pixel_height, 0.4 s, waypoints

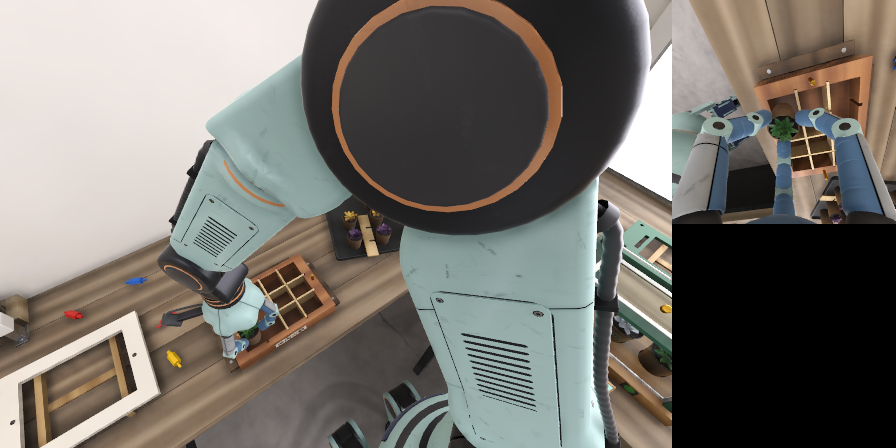R -161 574 214, 0 100 0, 19 0 98, 32, tips 0 -24 146, 20 12 146, -22 12 146. Base. Camera 657, 0 78 63, 100 0 0

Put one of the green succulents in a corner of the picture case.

R250333053500500500485t500508498i490494496m510495496
